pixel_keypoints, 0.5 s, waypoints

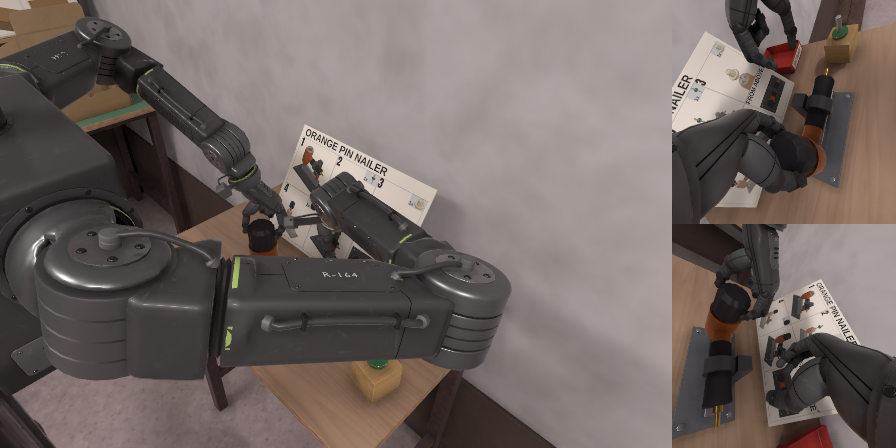R -18 40 871, -1 78 63, -9 -63 77, 31, tips 13 18 104, 20 62 106, 5 61 105, -8 34 56, -18 33 50. L -158 14 943, -27 77 57, -95 -14 -26, 52, tips 14 -8 105, 20 -73 105, 4 -73 105, -8 -36 47, -19 -36 43. Base. Camera 795, 1 -78 -63

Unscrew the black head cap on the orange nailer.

R489454500491544497489515503t500500500i500500500m500500500r500500500l500501500 L424428523421517482428501517t503455485i498526495m500524494r500501500l500501501 B500500500
